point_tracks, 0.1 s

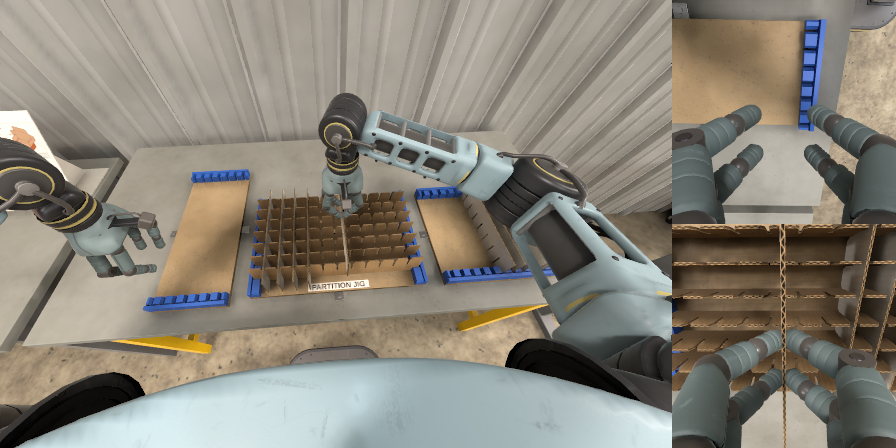R 13 -39 549, 1 55 84, -100 7 -4, 0, tips 18 -7 130, 19 7 130, -19 7 131, -19 -7 131. L -375 62 449, -1 54 84, 9 84 -54, 34, tips 19 25 131, 19 -25 131, -19 -25 131, -19 25 131. Base. Head -4 57. Camera 593, 0 -54 -84
0: (341.4, 169.4, 0.448)
1: (344.8, 206.3, 0.549)
2: (336.4, 206.9, 0.549)
3: (0.018, -0.007, 0.130)
4: (0.019, 0.007, 0.130)
5: (-0.019, 0.007, 0.131)
6: (-0.019, -0.007, 0.131)
10: (88.6, 221.0, 0.349)
11: (138.3, 267.8, 0.435)
12: (148.4, 242.5, 0.464)
13: (0.019, 0.025, 0.131)
14: (0.019, -0.025, 0.131)
15: (-0.019, -0.025, 0.131)
16: (-0.019, 0.025, 0.131)
base: (0.000, 0.000, 0.000)
head: (-0.070, 0.997)

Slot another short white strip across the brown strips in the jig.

0: (318.1, 171.6, 0.447)
1: (325.3, 208.0, 0.549)
2: (316.9, 208.6, 0.548)
3: (0.018, 0.004, 0.125)
4: (0.019, -0.011, 0.121)
5: (-0.019, -0.011, 0.121)
6: (-0.019, 0.011, 0.121)
13: (0.019, 0.026, 0.131)
15: (-0.019, -0.026, 0.131)
